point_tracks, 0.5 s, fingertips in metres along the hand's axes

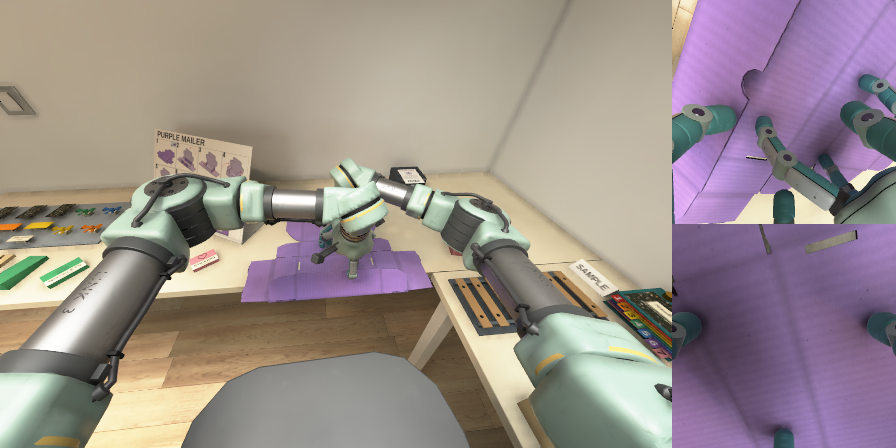R 28 72 686, 0 77 64, -65 49 -58, 126, tips 0 -71 146, 62 36 146, -61 35 147. L 33 80 584, -3 46 89, -90 -40 18, 85, tips 0 53 147, 41 -23 146, -45 -26 147. Base. Head -7 40. Camera 514, 0 -76 -65
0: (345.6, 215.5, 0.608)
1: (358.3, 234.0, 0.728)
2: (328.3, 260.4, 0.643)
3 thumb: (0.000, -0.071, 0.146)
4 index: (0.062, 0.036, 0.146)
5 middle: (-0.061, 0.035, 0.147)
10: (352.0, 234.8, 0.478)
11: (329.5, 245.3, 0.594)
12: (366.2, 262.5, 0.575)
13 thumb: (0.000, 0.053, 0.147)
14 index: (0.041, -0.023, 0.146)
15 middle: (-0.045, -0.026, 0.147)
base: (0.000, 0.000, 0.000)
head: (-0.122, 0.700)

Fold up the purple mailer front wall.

0: (345.4, 219.2, 0.616)
1: (356.9, 238.0, 0.731)
2: (330.2, 261.8, 0.655)
3 thumb: (0.000, -0.067, 0.147)
4 index: (0.057, 0.035, 0.148)
5 middle: (-0.062, 0.036, 0.147)
10: (352.9, 238.2, 0.465)
11: (330.2, 248.2, 0.581)
12: (366.7, 265.4, 0.563)
14 index: (0.037, -0.022, 0.146)
15 middle: (-0.046, -0.026, 0.147)
